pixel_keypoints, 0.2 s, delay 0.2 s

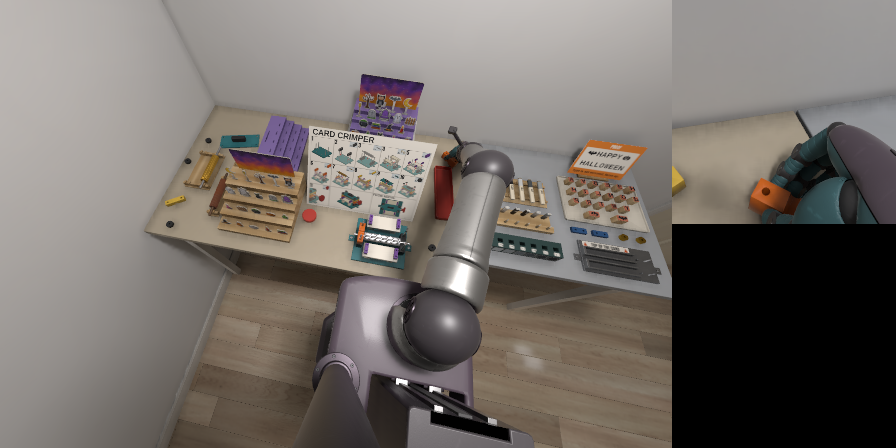R 488 -294 1083, -25 10 96, 78 -57 27, 15, tips 16 30 124, 21 61 126, 4 60 125, -13 59 122, -28 58 109. Base. Camera 880, 0 -43 -90

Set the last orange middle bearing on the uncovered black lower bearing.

R635374480612394484615390480t501514496i500491497m500498499r500498500l500500500
